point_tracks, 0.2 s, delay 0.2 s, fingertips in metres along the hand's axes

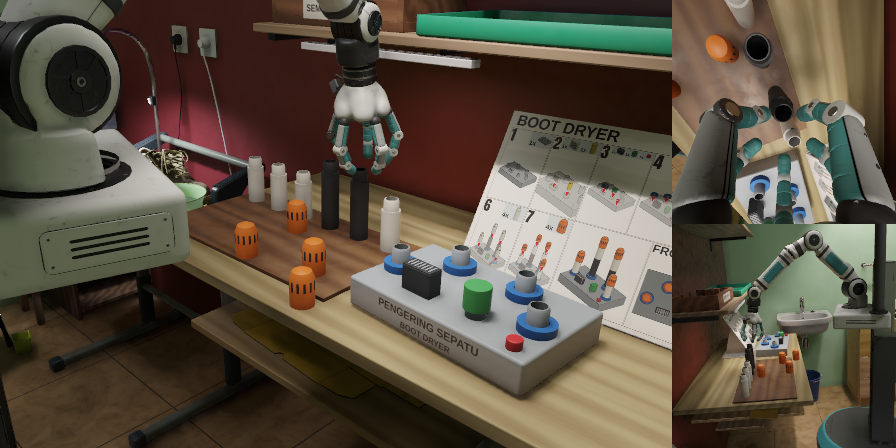R 55 -120 1162, 9 87 49, 89 16 -43, 60, tips 0 -38 146, 36 -12 147, 22 30 147, -22 31 147, -35 -12 146. Base. Camera 1254, 1 -93 -37
0: (360.1, 96.9, 1.103)
1: (345.3, 156.5, 1.179)
2: (383.9, 161.3, 1.145)
3 thumb: (0.000, -0.038, 0.146)
4 index: (0.036, -0.012, 0.147)
5 middle: (0.022, 0.030, 0.147)
6 ring: (-0.022, 0.031, 0.147)
7 little: (-0.035, -0.012, 0.146)
base: (0.000, 0.000, 0.000)

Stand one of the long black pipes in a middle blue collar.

0: (355.3, 102.8, 1.122)
1: (341.0, 161.5, 1.197)
2: (379.3, 165.8, 1.163)
3 thumb: (0.000, -0.037, 0.146)
4 index: (0.037, -0.012, 0.147)
5 middle: (0.022, 0.031, 0.147)
